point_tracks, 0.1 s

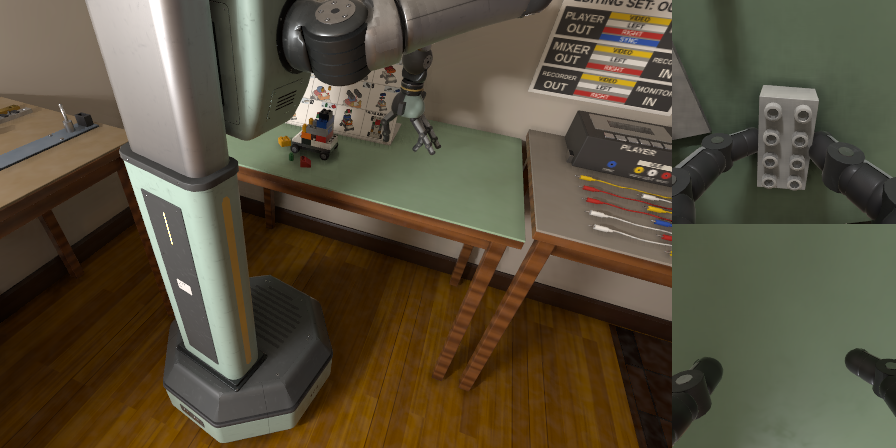R 193 -243 1091, -6 77 63, 85 38 -38, 76, tips 0 -48 145, 23 103 129, 0 46 146, -23 103 129. L -190 -514 1474, -5 78 62, -79 -40 45, 25, tips 0 23 144, 23 -83 143, 0 -20 146, -23 -84 142. Base. Camera 1299, 7 -78 -63
0: (407.9, 100.9, 1.015)
1: (385.6, 136.0, 1.109)
2: (415.3, 145.5, 1.073)
3: (0.000, -0.048, 0.145)
4: (0.023, 0.103, 0.129)
5: (0.000, 0.046, 0.146)
6: (-0.023, 0.103, 0.129)
10: (286.3, 62.8, 1.400)
11: (283.3, 93.0, 1.485)
12: (291.5, 95.8, 1.464)
13: (0.000, 0.023, 0.144)
14: (0.023, -0.083, 0.143)
15: (0.000, -0.020, 0.146)
16: (-0.023, -0.084, 0.142)
base: (0.000, 0.000, 0.000)

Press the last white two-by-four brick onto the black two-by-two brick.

0: (407.9, 100.9, 1.015)
1: (385.6, 136.0, 1.109)
2: (415.4, 145.6, 1.073)
5: (0.000, 0.047, 0.146)
10: (286.1, 59.7, 1.393)
11: (284.5, 90.7, 1.475)
12: (290.1, 92.6, 1.461)
13: (0.000, -0.001, 0.133)
14: (0.023, -0.080, 0.145)
15: (0.000, 0.016, 0.126)
16: (-0.023, -0.079, 0.144)
